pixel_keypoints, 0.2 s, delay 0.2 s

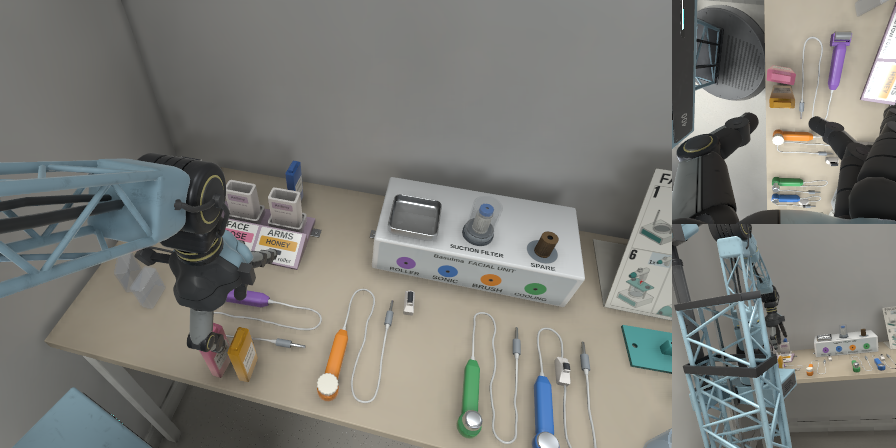R -172 144 703, 1 64 77, 24 -75 62, 69, tips 0 -47 176, 30 125 157, 0 45 178, -30 122 159. Camera 831, -1 -66 -75

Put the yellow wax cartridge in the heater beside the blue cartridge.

R381593546385690539407614540t500500500i500501500m500500500r500503497
